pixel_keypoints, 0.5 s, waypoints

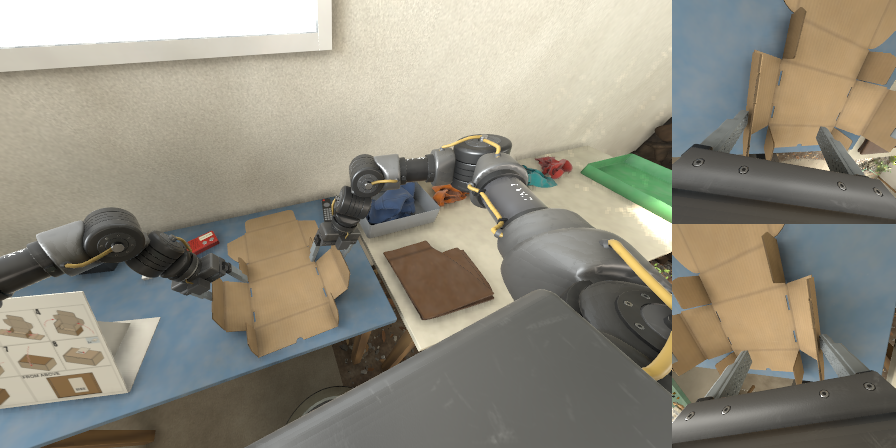R -23 97 689, -32 72 61, 88 -1 48, 95. L -301 174 618, 32 54 78, 88 -48 -3, 95. Base. Camera 1519, 0 -68 -74

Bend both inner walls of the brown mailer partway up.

R487508470459551470482550454 L377555512425566503402588514 B500500500
